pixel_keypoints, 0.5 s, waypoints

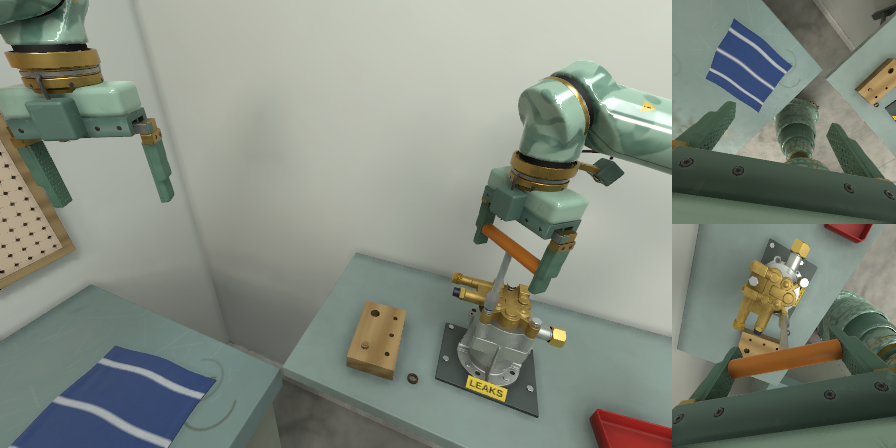R 248 49 454, -1 84 54, 28 52 -81, 104. L -269 -38 379, 0 84 54, 99 -6 9, 110. Base. Camera 1412, 0 -84 -54

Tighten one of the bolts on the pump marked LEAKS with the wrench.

R698435499629541414711556597 L233292500 B500500500
